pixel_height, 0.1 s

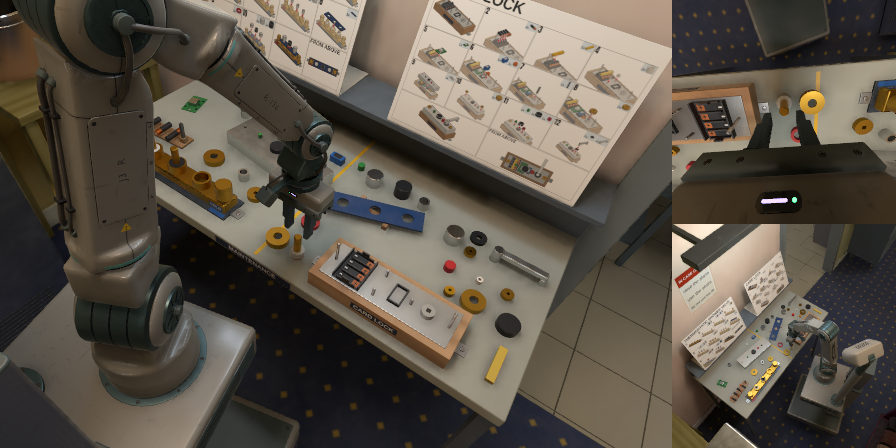R -2 653 566, 0 100 0, -83 0 55, 34. Base. Camera 745, 8 75 66, 99 -11 0

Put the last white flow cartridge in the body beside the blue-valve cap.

R298227088 B500500500
